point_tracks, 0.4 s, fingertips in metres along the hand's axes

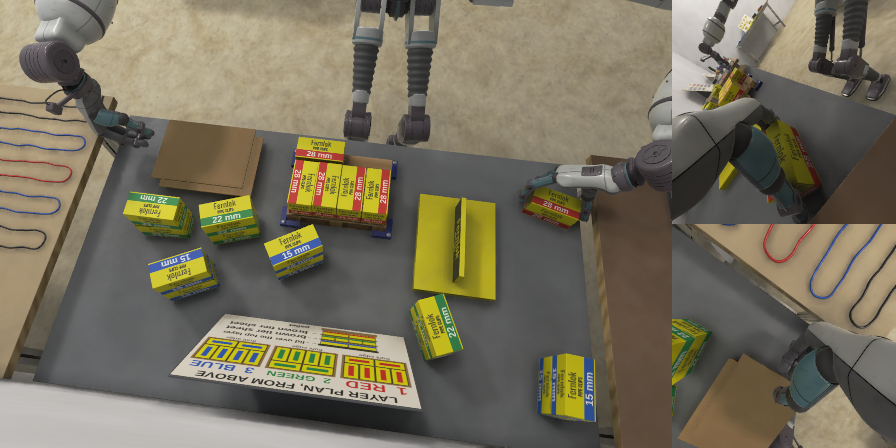R -490 -224 1109, 81 30 50, -57 25 78, 26, tips 21 35 153, 30 81 154, 6 81 154. L 549 -49 1101, -11 58 81, 92 38 -14, 119, tips 21 21 149, 30 -136 151, 6 -131 154. Camera 1037, 1 -38 -93
0: (91.1, 114.8, 1.048)
1: (144.7, 131.2, 1.091)
2: (140.6, 138.5, 1.127)
3 thumb: (0.021, 0.035, 0.153)
4 index: (0.030, 0.081, 0.154)
5 middle: (0.006, 0.081, 0.154)
10: (579.3, 171.4, 1.004)
11: (579.8, 213.9, 1.091)
12: (525.5, 193.6, 1.111)
13 thumb: (0.021, 0.021, 0.149)
14 index: (0.030, -0.136, 0.151)
15 middle: (0.006, -0.131, 0.154)

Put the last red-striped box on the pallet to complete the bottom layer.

0: (91.2, 114.9, 1.048)
1: (144.8, 131.3, 1.091)
2: (140.6, 138.6, 1.126)
5 middle: (0.006, 0.082, 0.154)
10: (578.3, 172.3, 1.008)
11: (577.6, 214.0, 1.095)
12: (526.2, 194.7, 1.114)
13 thumb: (0.022, 0.009, 0.153)
14 index: (0.030, -0.128, 0.153)
15 middle: (0.006, -0.124, 0.154)
